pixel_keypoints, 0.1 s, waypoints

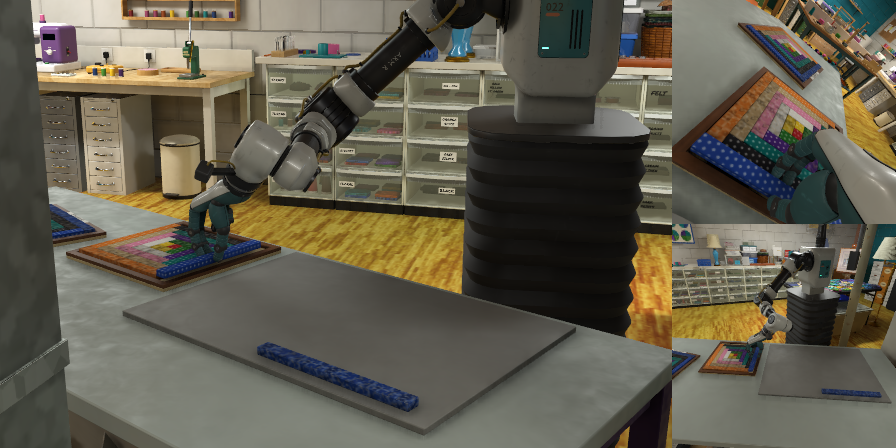R -214 47 1463, -3 96 28, -75 -21 63, 18, tips 15 30 125, 25 62 126, 6 63 125, -10 43 57, -22 41 53. Base. Camera 1316, 0 -96 -27

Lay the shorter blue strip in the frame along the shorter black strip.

R379442496379544503370538497t501509498i498495499m500497499r500499500l501499501 B500500500
